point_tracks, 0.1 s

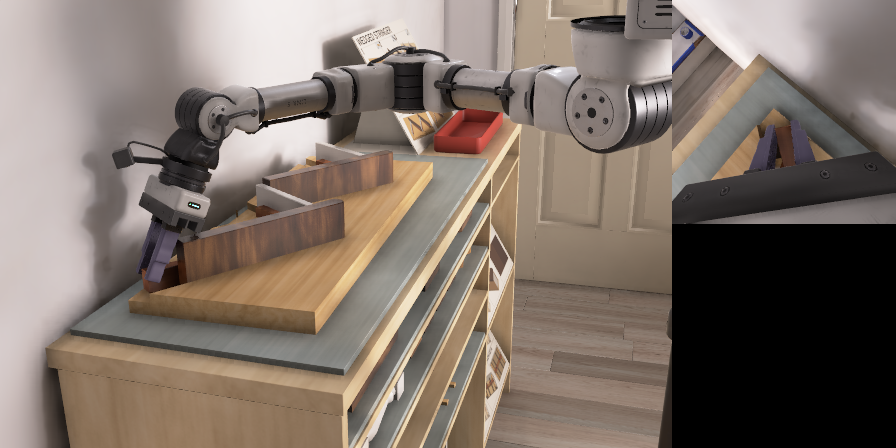R -252 62 1119, -35 94 5, -56 -25 79, 20. Base. Camera 477, -3 -94 -33
0: (179.0, 185.5, 1.113)
1: (155.0, 272.9, 1.103)
2: (143.6, 264.1, 1.135)
base: (0.000, 0.000, 0.000)

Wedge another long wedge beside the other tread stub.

0: (179.3, 186.3, 1.113)
1: (156.7, 274.8, 1.099)
2: (142.3, 263.6, 1.139)
